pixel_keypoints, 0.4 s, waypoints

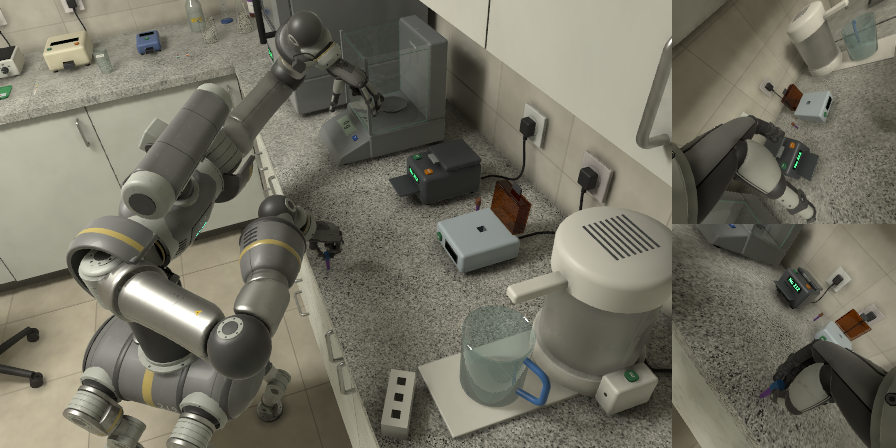R -21 66 1192, 10 75 65, 85 -41 34, 6, tips 13 30 103, 20 49 105, 5 48 105, -8 34 53, -18 33 48. L 40 -257 1211, 10 75 65, -95 -13 29, 81, tips 13 11 103, 20 -89 104, 5 -89 105, -8 -34 56, -18 -32 50. Camera 1782, -10 -75 -65

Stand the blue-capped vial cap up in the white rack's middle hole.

R491481440493549445501544442t501513496i499492498m500495497r500500498l500500498 L512253500t500500500i500500500m500500500r500501501l500500500
